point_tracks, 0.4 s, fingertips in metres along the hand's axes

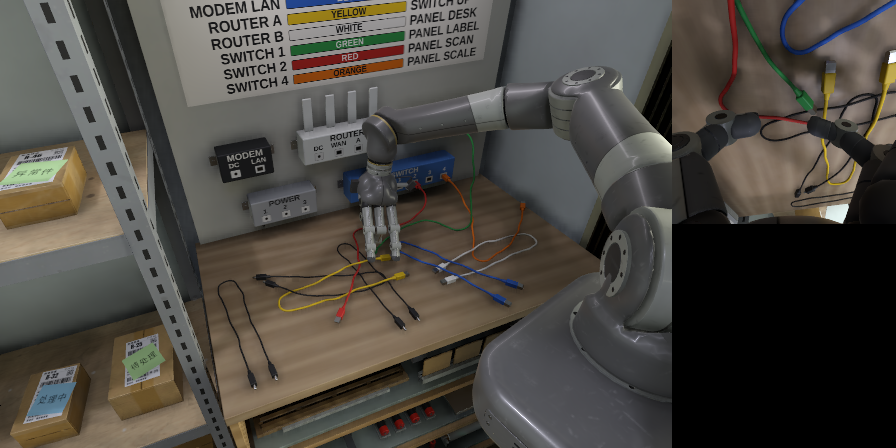R 89 24 1081, -8 86 51, 18 51 -84, 47, tips 0 -36 158, 30 124 157, 0 34 160, -30 125 157. Base. Camera 711, -4 -81 -59
0: (374.8, 190.9, 1.019)
1: (365.7, 225.3, 1.109)
2: (372.2, 239.0, 1.053)
3 thumb: (0.000, -0.036, 0.158)
4 index: (0.030, 0.124, 0.157)
5 middle: (0.000, 0.034, 0.160)
6 ring: (-0.030, 0.125, 0.157)
base: (0.000, 0.000, 0.000)

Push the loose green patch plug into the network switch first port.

0: (375.6, 187.3, 1.003)
1: (366.3, 222.5, 1.092)
2: (373.0, 236.3, 1.036)
5 middle: (0.000, 0.035, 0.160)
